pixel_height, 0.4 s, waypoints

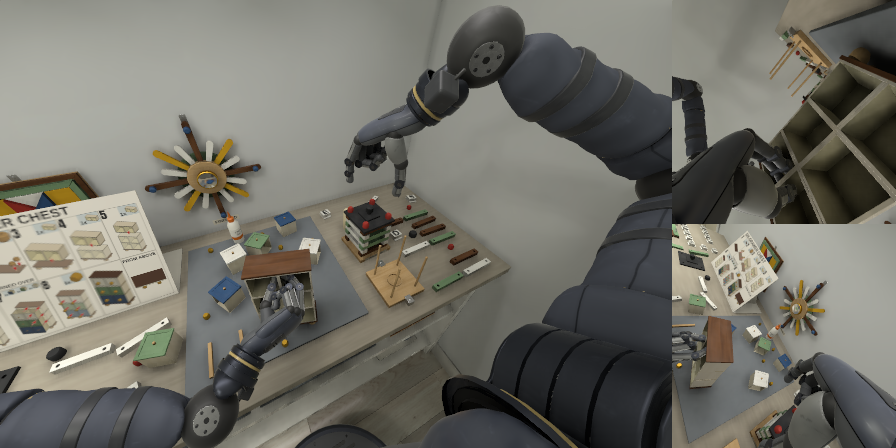R 67 216 358, 0 100 0, -87 0 49, 52, tips 15 1 124, 15 92 126, 6 44 74, -10 40 66, -21 40 59. L -113 392 269, -19 -20 96, -98 0 -19, 1, tips 15 -37 124, 24 -53 125, 7 -53 125, -10 -41 59, -21 -40 54. Base. Head -26 42. Camera 582, 0 66 75, 100 0 0

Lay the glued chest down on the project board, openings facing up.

R371182365500500500499t500500500i500500500m500500500r500500499l500500500 L276260213484492496499t502484494i498508497m499506497r500499498l500499498 B500500500
